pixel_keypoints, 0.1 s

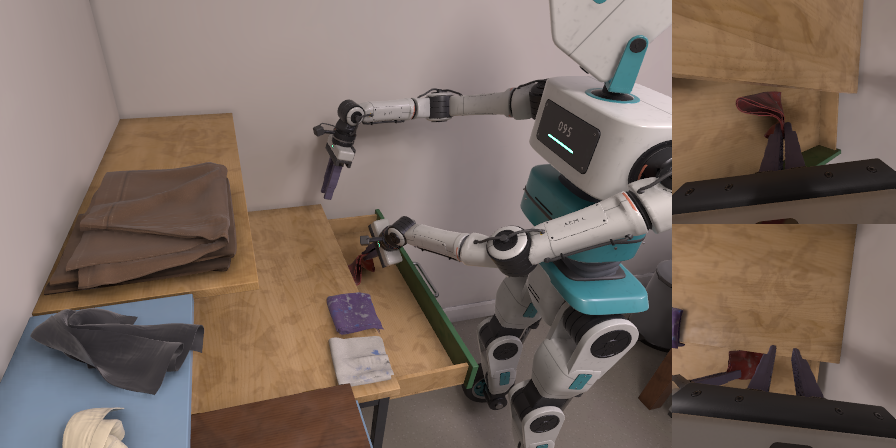R -28 -98 1344, -27 83 48, -25 -54 80, 29. L 97 97 1350, -29 31 91, -31 -93 21, 4. Base. Camera 1575, 3 -83 -55

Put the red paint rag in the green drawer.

R500399500 L548536500532548499533554500 B500500500
